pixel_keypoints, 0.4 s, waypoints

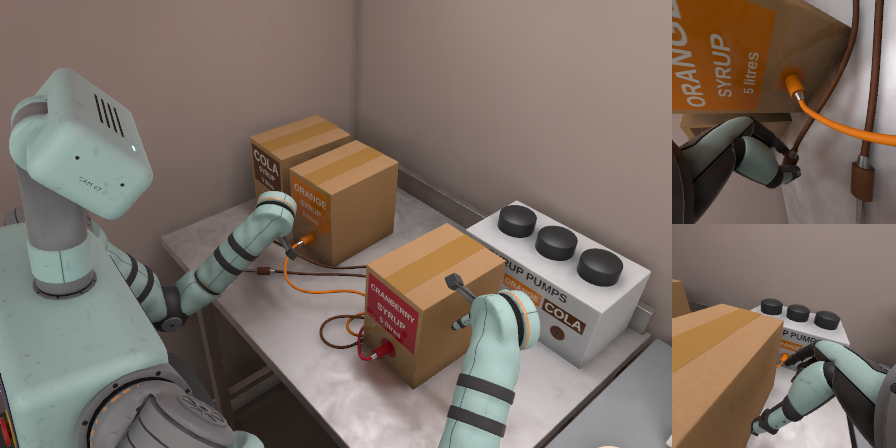R 233 148 921, -33 37 87, 82 -34 46, 54, tips 12 -6 104, 13 84 105, 6 37 62. L -158 30 1251, -52 52 68, -42 54 -73, 6, tips 12 -26 104, 13 -53 105, 5 -37 56. Base. Camera 828, 0 -80 -60

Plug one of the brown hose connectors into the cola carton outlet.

R684604500623646500654618500t500500500i500500500m500500500 L449473495424516503431512498t502489497i502511496m500499498 B500500500
